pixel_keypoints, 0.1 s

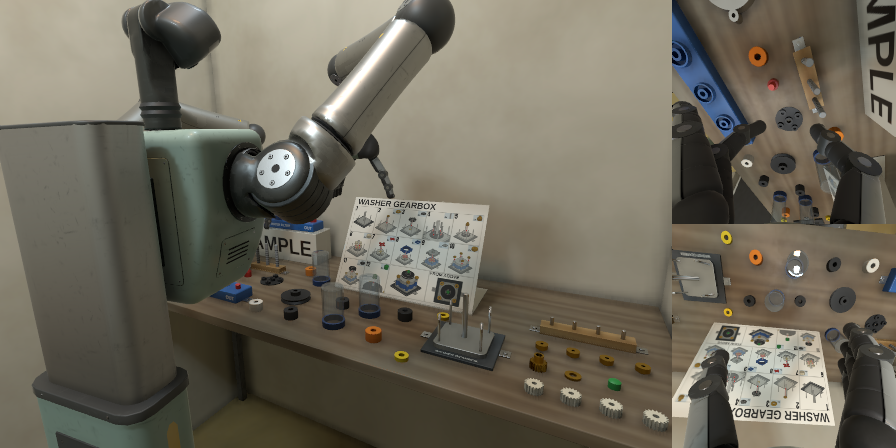R 67 -83 1003, 3 97 22, -92 -5 38, 126, tips 0 -75 145, 23 74 147, 0 74 147, -23 74 147. L -273 6 1323, 0 99 17, 84 -9 54, 51, tips 0 40 145, 23 -98 133, 0 -29 147, -23 -103 129. Base. Camera 1291, -3 -97 -22

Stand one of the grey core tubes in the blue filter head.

R524380500552451500499449500i500500500m500500500r500500500 L423457521431506520416510521t500492500i500496496m500505499r500500500 B500500500
